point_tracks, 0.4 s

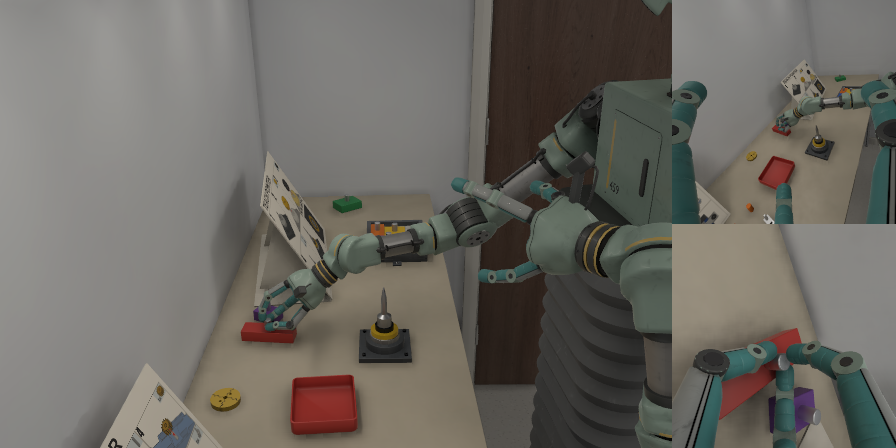R -152 213 1398, -77 63 9, -48 -67 57, 12, tips 0 -16 146, 10 6 144, -13 8 146. L 215 -9 841, -51 -23 83, 79 -49 35, 142, tips 0 82 147, 71 -41 147, -71 -41 147. Base. Camera 799, -5 -91 -40
0: (308.2, 285.4, 1.388)
1: (269.6, 324.4, 1.389)
2: (263.5, 313.4, 1.408)
3: (0.000, -0.016, 0.146)
4: (0.010, 0.006, 0.144)
5: (-0.013, 0.008, 0.146)
10: (569.5, 238.5, 0.741)
11: (537.4, 187.3, 0.869)
12: (451.7, 247.0, 0.812)
13: (0.000, 0.082, 0.147)
14: (0.071, -0.041, 0.147)
15: (-0.071, -0.041, 0.147)
base: (0.000, 0.000, 0.000)

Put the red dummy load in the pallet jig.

0: (308.7, 279.8, 1.381)
1: (268.8, 316.7, 1.387)
2: (265.0, 309.9, 1.398)
3: (0.000, -0.010, 0.143)
4: (0.008, 0.004, 0.143)
5: (-0.006, 0.003, 0.143)
10: (569.5, 238.5, 0.741)
11: (537.4, 187.3, 0.870)
12: (451.7, 247.0, 0.813)
